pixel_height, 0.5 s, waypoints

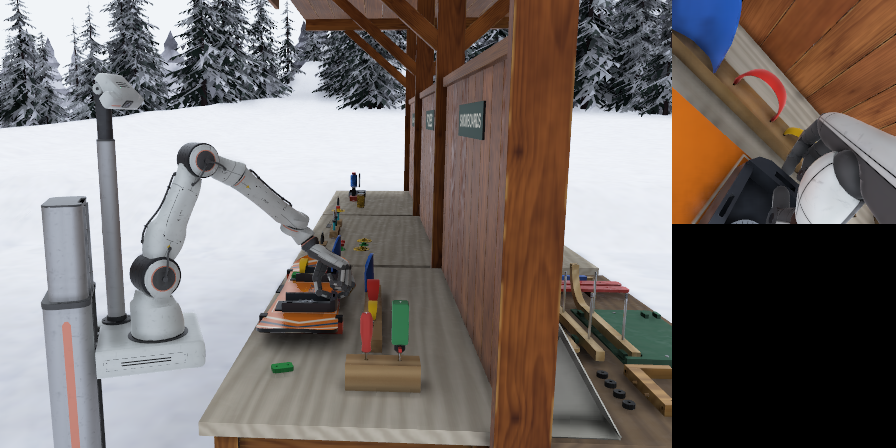R -6 600 1985, 0 98 -18, 100 0 -2, 8, tips 24 45 155, 25 86 157, 9 62 105, -14 57 94, -30 55 84. Base. Camera 677, 0 17 99, 100 0 0

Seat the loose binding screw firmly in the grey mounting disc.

R333298078500500500492t500509497i501490497m500500492r500500493l501502493 B500500500
